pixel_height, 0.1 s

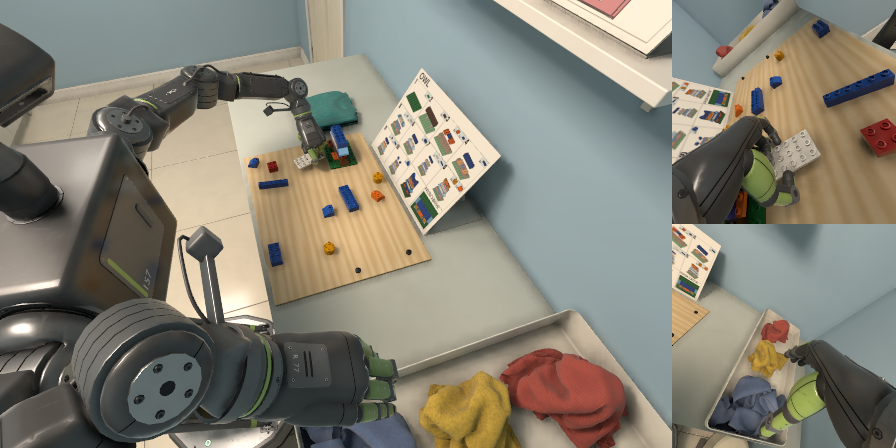R -21 406 87, 0 100 0, 99 0 16, 96, tips 15 -12 123, 21 106 124, 4 106 125, -13 107 122, -28 104 102. L -112 791 866, 0 100 1, -46 -1 89, 26, tips 17 -19 107, 17 -76 107, 6 -44 65, -10 -41 57, -21 -41 52. Base. Camera 820, -2 80 60, 100 3 0

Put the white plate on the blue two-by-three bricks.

R327378414 L309153049500483500485t501489497i501511497m500499498r499499499l500500499 B500500500
